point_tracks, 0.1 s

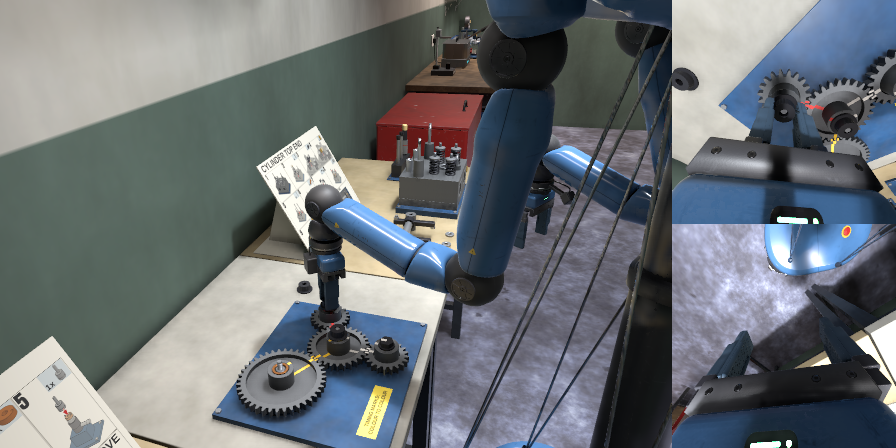R 482 29 1260, 4 90 43, -76 31 -57, 94. L -15 161 1094, 4 90 43, 33 40 -86, 29. Base. Camera 697, -4 -90 -43
0: (535.8, 189.7, 1.208)
1: (541.4, 227.5, 1.293)
2: (516.6, 242.2, 1.227)
10: (325.3, 248.6, 1.042)
11: (331.6, 303.6, 1.073)
12: (324.4, 291.8, 1.115)
base: (0.000, 0.000, 0.000)

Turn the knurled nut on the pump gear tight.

10: (325.4, 248.2, 1.042)
11: (326.2, 302.5, 1.076)
12: (329.6, 292.2, 1.111)
